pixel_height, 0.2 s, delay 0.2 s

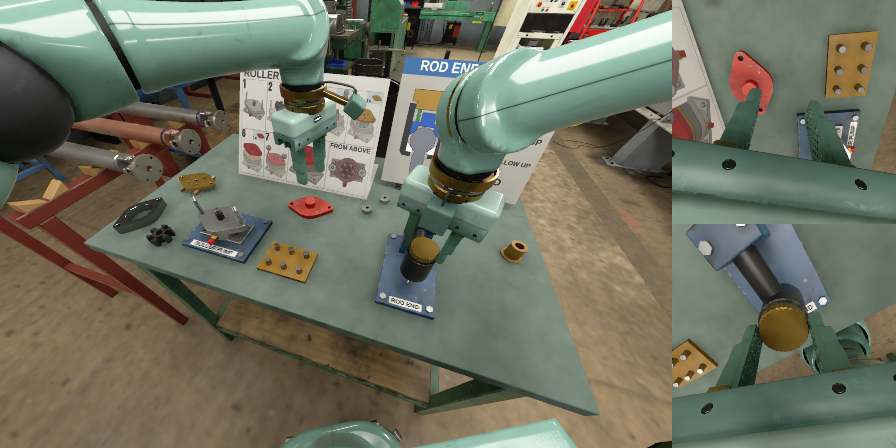R 143 288 218, 0 100 0, 80 0 -60, 45. L -49 254 377, 0 100 0, -58 0 -81, 43. Base. Camera 425, 0 73 68, 100 0 0

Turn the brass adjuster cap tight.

R425246136501602501487 L310170171 B500500500
